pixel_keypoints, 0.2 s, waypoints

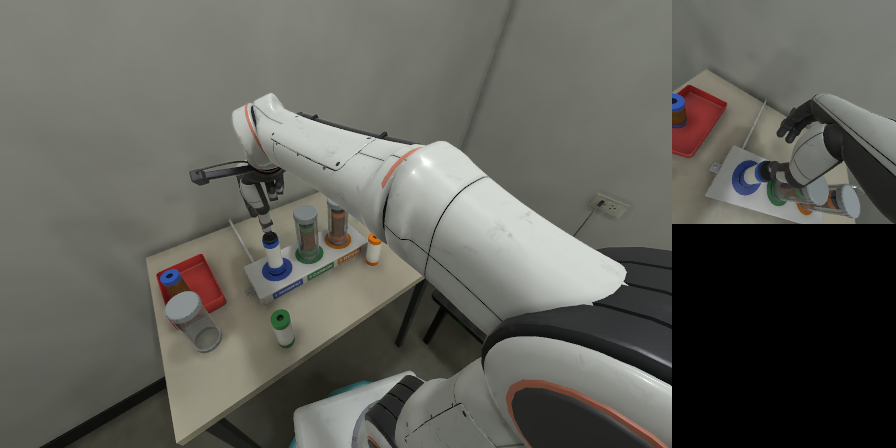R -184 -16 628, 0 75 66, -48 -58 66, 50, tips 22 31 176, 34 102 178, 8 102 177, -14 57 94, -31 55 84. Camera 609, 0 -74 -67

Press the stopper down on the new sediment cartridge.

R417436516432510511423483517t499500500i500499500m500500500r500500500l500500500
